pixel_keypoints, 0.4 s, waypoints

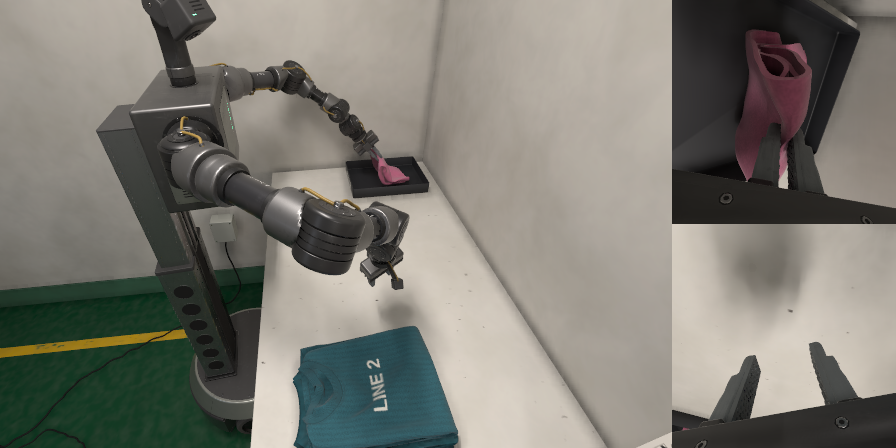R 126 150 992, 6 53 85, -82 51 -26, 49. L 196 -311 1602, 66 55 51, 75 -57 -34, 9. Base. Camera 875, -3 -79 -61

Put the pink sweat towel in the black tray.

R545549500552567500533587500 L520385515534412518533415515
